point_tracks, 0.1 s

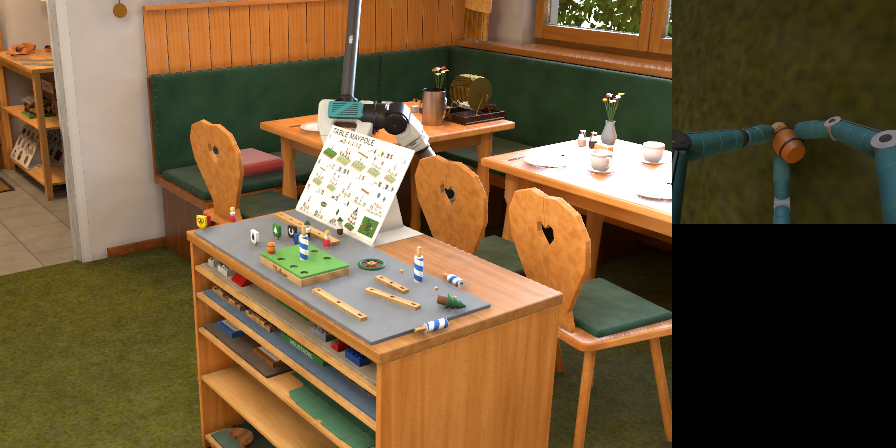R 411 289 4082, -12 52 84, 12 85 -51, 22, tips 0 -16 198, 17 8 199, -16 7 199. Base. Camera 1628, 0 -95 -32
0: (427.2, 272.0, 3.981)
1: (421.2, 280.2, 4.093)
2: (422.7, 288.1, 4.071)
3: (0.000, -0.016, 0.198)
4: (0.017, 0.008, 0.199)
5: (-0.016, 0.007, 0.199)
base: (0.000, 0.000, 0.000)

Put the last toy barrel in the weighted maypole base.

0: (425.6, 269.4, 3.961)
1: (420.5, 284.2, 4.055)
2: (421.6, 288.6, 4.037)
3: (0.000, -0.014, 0.197)
4: (0.008, 0.006, 0.196)
5: (-0.007, 0.005, 0.197)
